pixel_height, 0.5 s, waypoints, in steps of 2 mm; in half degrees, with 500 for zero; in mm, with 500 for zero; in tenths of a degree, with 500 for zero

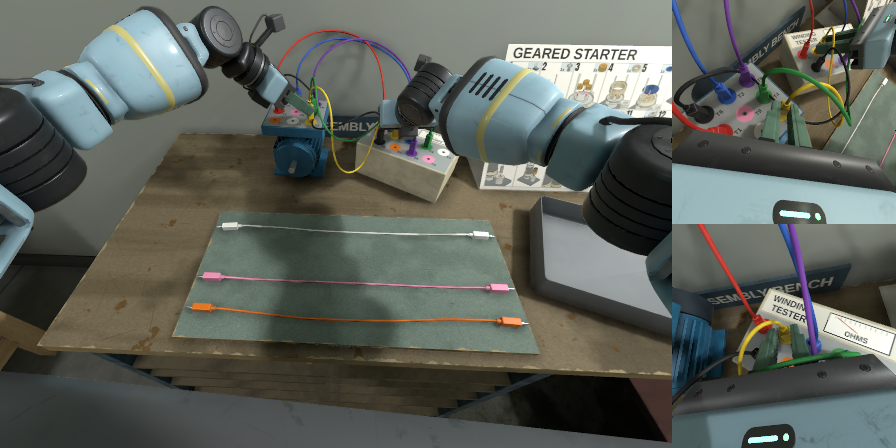R 141 375 600, -2 71 70, 100 -1 4, 18. L -64 315 578, 63 71 32, 46 -1 -89, 11. Base. Camera 1348, 0 77 63, 100 0 0

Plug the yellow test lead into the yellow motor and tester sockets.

R399121500500500500500 L305106516500500500489 B500500500
